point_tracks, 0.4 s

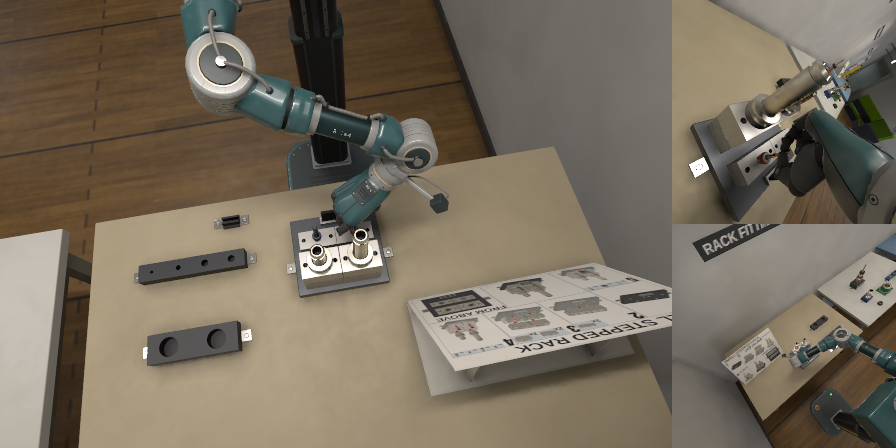R 32 -2 815, -14 30 95, -78 56 -29, 0, tips 17 35 106, 19 52 108, 6 44 64, -10 41 58, -22 41 53. Base. Camera 869, -5 -37 -93
0: (362.3, 201.5, 0.701)
1: (354.2, 219.1, 0.817)
2: (346.7, 224.5, 0.812)
3: (0.017, 0.035, 0.106)
4: (0.019, 0.052, 0.108)
5: (0.006, 0.044, 0.064)
6: (-0.010, 0.041, 0.058)
7: (-0.022, 0.041, 0.053)
base: (0.000, 0.000, 0.000)

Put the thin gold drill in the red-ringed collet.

0: (362.5, 201.5, 0.701)
1: (355.0, 218.6, 0.817)
2: (346.2, 225.0, 0.811)
3: (0.017, 0.031, 0.107)
4: (0.018, 0.056, 0.108)
5: (0.006, 0.044, 0.065)
6: (-0.010, 0.042, 0.058)
7: (-0.021, 0.041, 0.053)
